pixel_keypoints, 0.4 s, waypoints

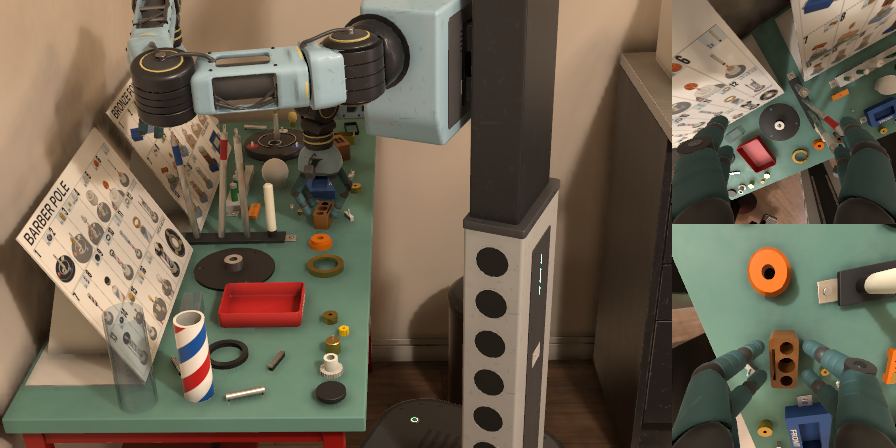R -26 -36 1928, 5 88 47, -98 -6 21, 39, tips 19 -28 131, 19 27 131, -19 28 131, -19 -27 131. L -289 -193 1733, 5 88 47, 54 -42 73, 112, tips 19 66 131, 19 -66 131, -19 -66 131, -19 66 131. Base. Camera 906, -5 -88 -47

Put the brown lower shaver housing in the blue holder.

R483394502498477502473475501t500500500i500500500m500501500r500499500 L331244500i500500500r500501500 B500500500
